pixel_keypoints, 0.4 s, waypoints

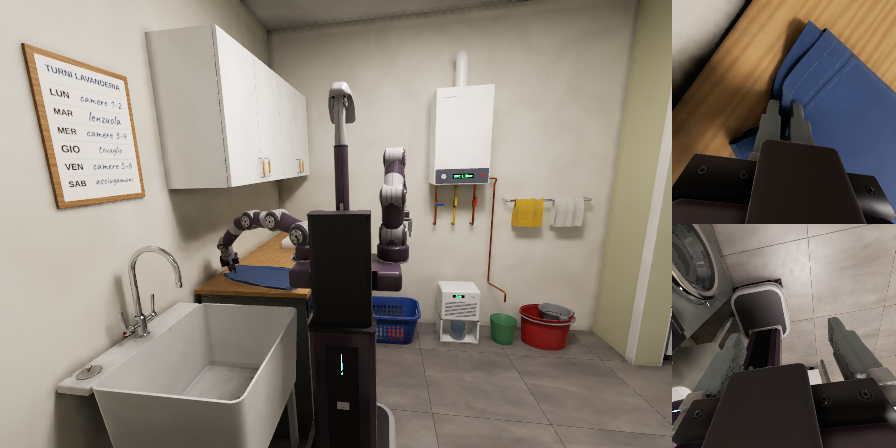R 322 53 1528, 4 98 20, 99 -1 -16, 94. L -600 271 1754, -2 74 67, 95 -19 24, 13. Base. Camera 1484, -3 -98 -19

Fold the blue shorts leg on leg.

R562479500 L394548501399568500396569502 B500500500
